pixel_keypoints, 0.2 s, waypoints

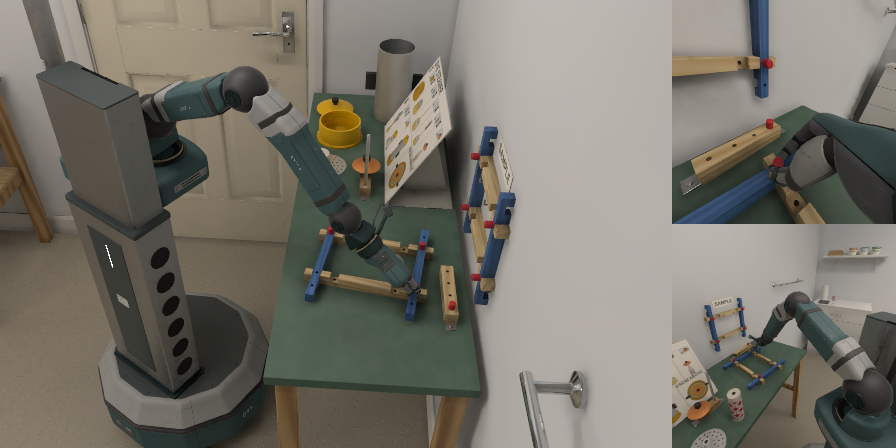R 184 145 1450, 53 48 70, 37 61 -70, 4, tips 15 33 124, 16 61 125, 7 44 67. Base. Camera 1095, 2 -76 -65

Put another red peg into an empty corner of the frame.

R553557500573584502579597498t500497500i500503500m500500501 B500500500
